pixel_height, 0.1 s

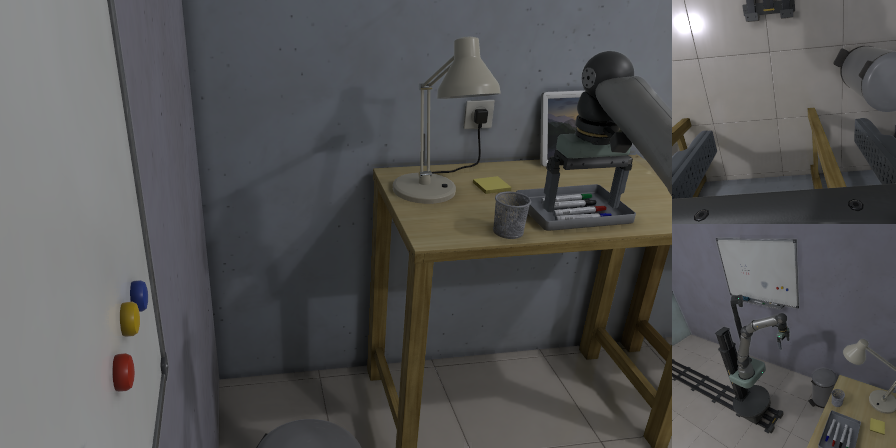R 435 502 1029, 0 100 0, -99 0 -15, 110. Base. Camera 824, 0 47 88, 100 -1 0

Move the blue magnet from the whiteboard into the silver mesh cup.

R583193339500500500500
